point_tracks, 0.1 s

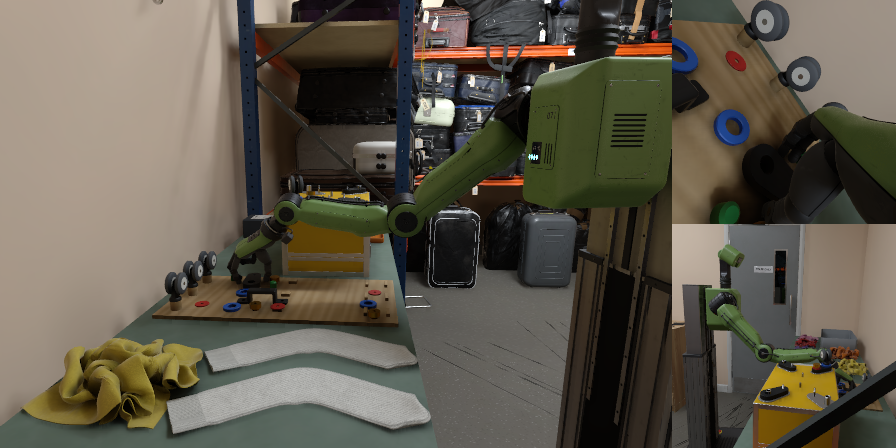R -222 142 1102, -1 87 48, -100 2 -6, 56, tips 15 12 124, 24 82 125, 7 83 125, -10 40 66. Base. Camera 391, 0 -98 -20
0: (247.6, 237.7, 1.044)
1: (266.0, 276.0, 1.104)
2: (237.3, 276.8, 1.100)
3: (0.015, 0.012, 0.124)
4: (0.024, 0.082, 0.125)
5: (0.007, 0.083, 0.125)
6: (-0.010, 0.040, 0.066)
base: (0.000, 0.000, 0.000)

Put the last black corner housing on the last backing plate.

0: (247.8, 238.2, 1.044)
1: (266.1, 276.5, 1.104)
2: (237.5, 277.3, 1.100)
4: (0.024, 0.083, 0.125)
